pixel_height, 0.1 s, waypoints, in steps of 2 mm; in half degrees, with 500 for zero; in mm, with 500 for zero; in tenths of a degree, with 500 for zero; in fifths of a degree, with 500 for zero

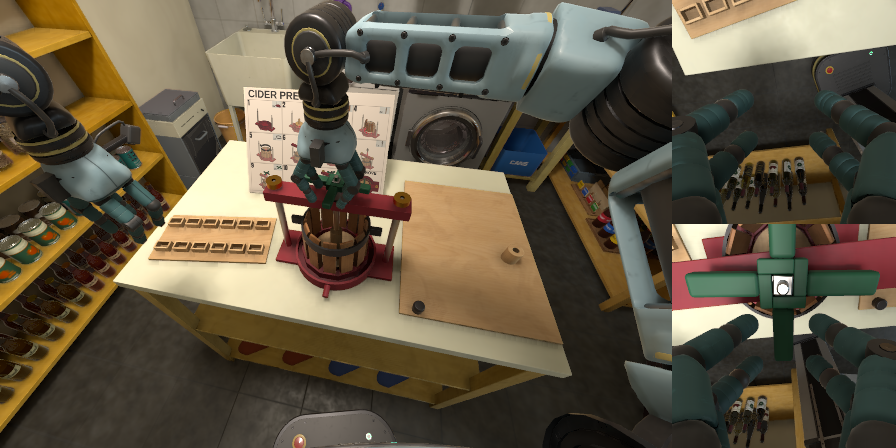R -11 312 336, 1 100 0, 96 -1 -28, 36, tips 19 -26 131, 19 26 131, -19 26 131, -19 -25 131. L -324 317 268, 0 100 0, 94 0 -34, 43, tips 19 30 131, 19 -30 131, -19 -29 131, -19 29 131. Base. Head -4 50. Camera 1422, 0 77 64, 100 0 0

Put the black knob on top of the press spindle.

R346191564500501500502t500499500i500501500m500501500r500499500 L132222552500500500499t500500500i500500500m500500500r500499500 B500500500 E499500
